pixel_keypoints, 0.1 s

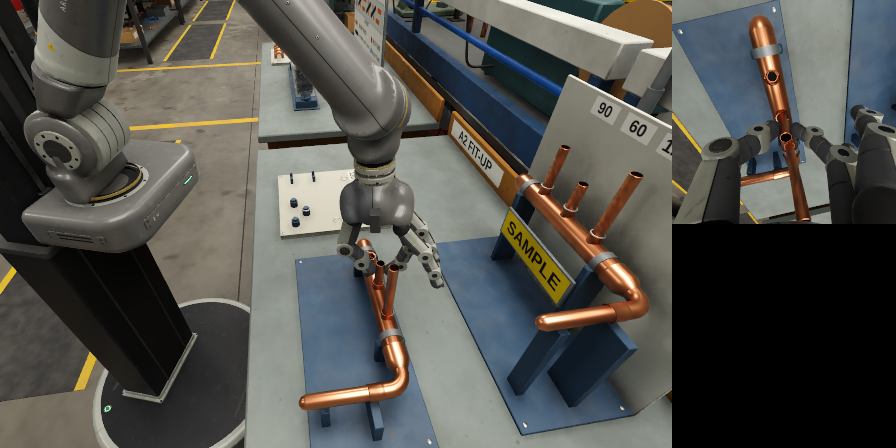R 76 72 614, 10 81 58, 99 -2 -16, 12, tips 0 -18 175, 30 96 176, 0 17 178, -30 95 176. Camera 587, -1 -75 -66

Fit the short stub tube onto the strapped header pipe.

R539471497532557498553557496t500496500i500500500m500502500r500500500
